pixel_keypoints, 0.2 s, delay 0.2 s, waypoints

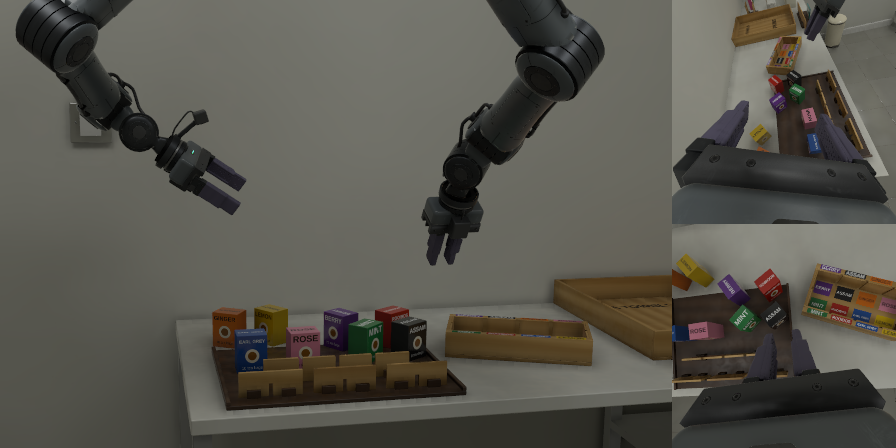R 193 58 1742, -15 77 62, 96 -4 28, 24. L -190 -57 1767, 81 53 25, -2 45 -89, 94. Base. Camera 568, 1 -99 -17

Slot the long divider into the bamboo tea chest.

R619470499592546499614545499 L344401500 B503464566
